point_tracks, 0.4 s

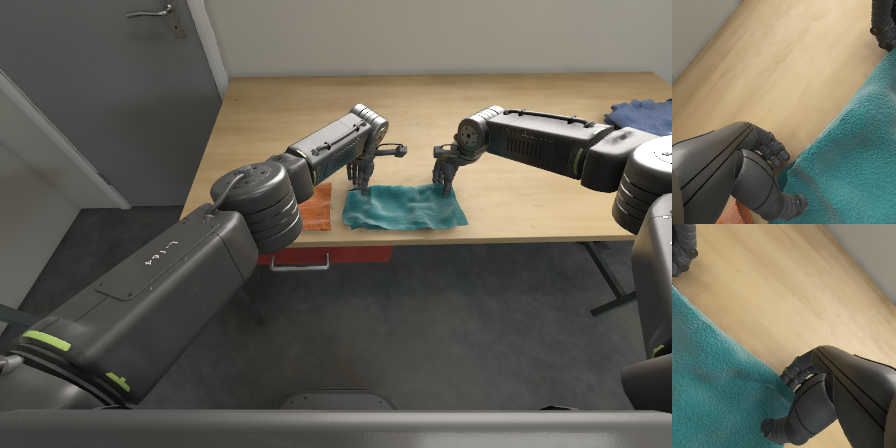R 270 -94 722, 2 82 57, -5 -57 82, 41, tips 12 12 104, 17 66 106, 3 66 105, -11 66 102, -23 68 92. L 71 -95 721, -2 82 57, -6 56 -82, 40, tips 13 -13 104, 17 -65 105, 3 -65 105, -10 -66 102, -23 -68 91. Base. Head 0 54. Camera 1359, 0 -58 -82
0: (450.1, 140.1, 0.653)
1: (444.4, 192.0, 0.697)
2: (436.0, 181.1, 0.747)
3: (0.012, 0.012, 0.104)
4: (0.017, 0.066, 0.106)
5: (0.003, 0.066, 0.105)
6: (-0.011, 0.066, 0.102)
7: (-0.023, 0.068, 0.092)
10: (366.6, 139.6, 0.653)
11: (362.9, 191.5, 0.697)
12: (362.3, 180.8, 0.746)
13: (0.013, -0.013, 0.104)
14: (0.017, -0.065, 0.105)
15: (0.003, -0.065, 0.105)
16: (-0.010, -0.066, 0.102)
17: (-0.023, -0.068, 0.091)
base: (0.000, 0.000, 0.000)
head: (0.001, 0.950)

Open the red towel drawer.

0: (451.0, 138.1, 0.649)
1: (445.6, 191.1, 0.690)
2: (436.2, 178.8, 0.745)
3: (0.012, 0.007, 0.104)
4: (0.017, 0.071, 0.106)
5: (0.003, 0.072, 0.105)
6: (-0.011, 0.072, 0.102)
7: (-0.023, 0.074, 0.092)
10: (366.7, 137.7, 0.649)
11: (363.0, 190.0, 0.693)
12: (362.3, 179.1, 0.742)
14: (0.018, -0.066, 0.105)
17: (-0.023, -0.067, 0.092)
